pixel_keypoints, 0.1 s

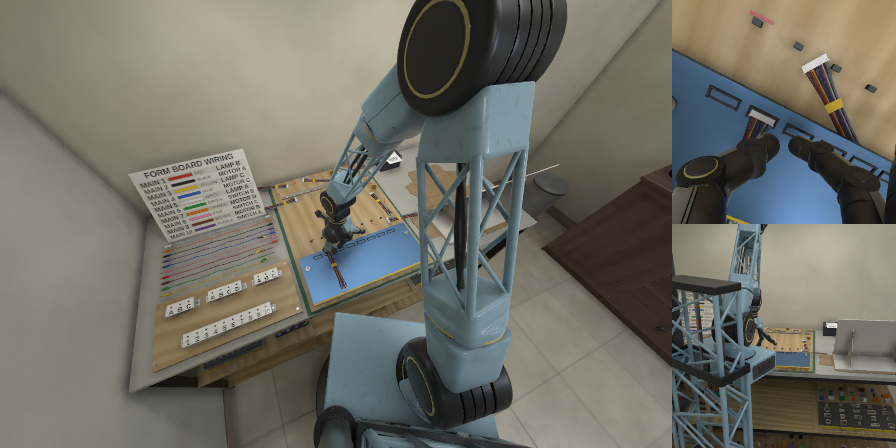R 5 92 885, 0 60 80, 68 -58 44, 8, tips 0 -17 176, 30 118 163, 0 15 178, -30 124 157. Base. Head 7 54. Camera 827, 0 -59 -81

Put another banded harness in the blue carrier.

R503491534500523526505513535t500500500i500506494m500500500r500500500 B500500500
